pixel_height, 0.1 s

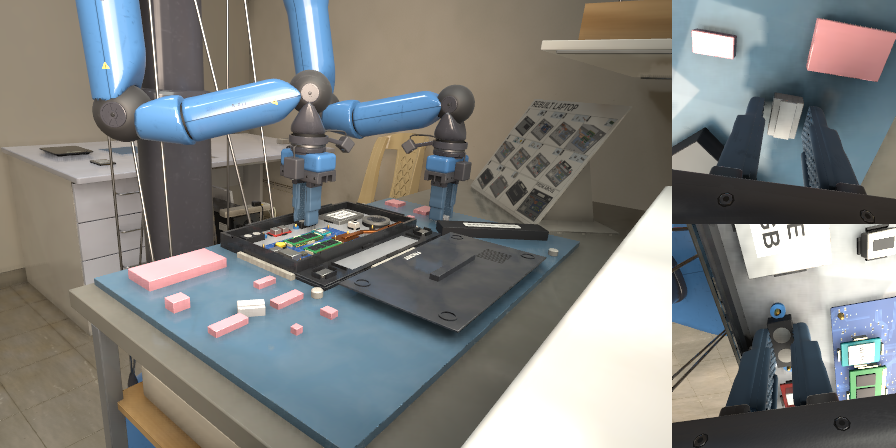R -43 240 808, 0 100 0, 77 0 -64, 17. L 237 250 921, 0 100 0, 66 0 75, 32. Base. Camera 277, 2 30 95, 100 -5 0

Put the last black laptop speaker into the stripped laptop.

R305216035500500500515 L440212027500500500468 B500500500
